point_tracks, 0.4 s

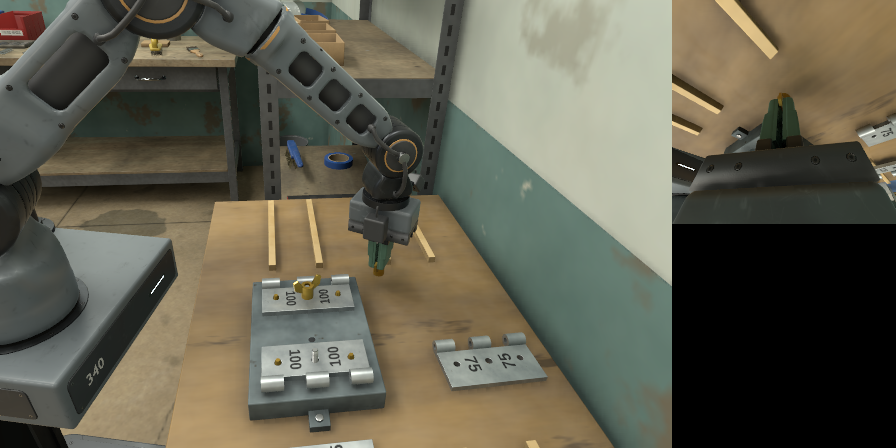R 71 52 722, -3 85 52, 91 24 -33, 3. Base. Camera 1319, 3 -85 -52
0: (385.5, 188.8, 0.659)
1: (372.2, 253.6, 0.726)
2: (385.8, 257.4, 0.719)
base: (0.000, 0.000, 0.000)

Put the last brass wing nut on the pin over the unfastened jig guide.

0: (376.0, 165.6, 0.589)
1: (363.6, 239.6, 0.656)
2: (376.1, 243.8, 0.647)
